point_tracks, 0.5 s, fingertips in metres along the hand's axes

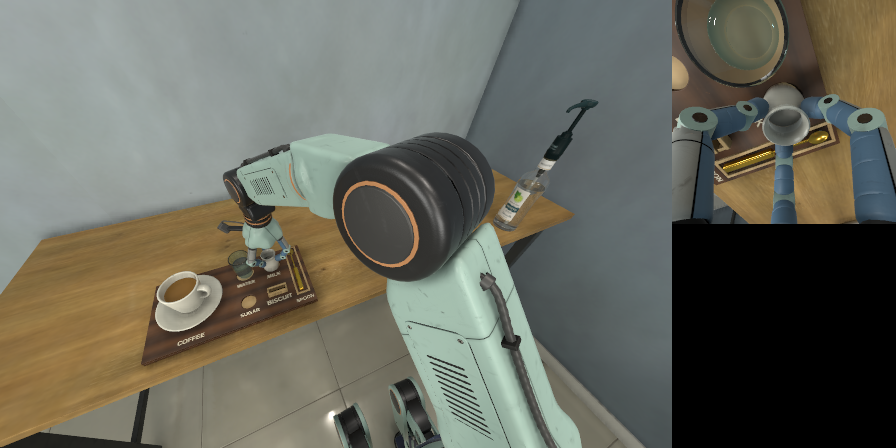R -187 92 624, -7 68 73, 50 -61 62, 32, tips 0 -24 145, 22 13 146, -20 12 145. Base. Head -22 43. Camera 550, 0 -73 -68
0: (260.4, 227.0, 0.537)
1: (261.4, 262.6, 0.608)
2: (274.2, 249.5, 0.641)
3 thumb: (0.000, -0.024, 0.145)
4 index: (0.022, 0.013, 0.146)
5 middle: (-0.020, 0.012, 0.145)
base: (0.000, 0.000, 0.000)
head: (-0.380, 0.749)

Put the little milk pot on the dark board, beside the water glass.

0: (260.4, 225.9, 0.535)
1: (259.2, 264.1, 0.600)
2: (276.3, 246.7, 0.644)
3 thumb: (0.000, -0.037, 0.146)
4 index: (0.032, 0.019, 0.146)
5 middle: (-0.031, 0.018, 0.145)
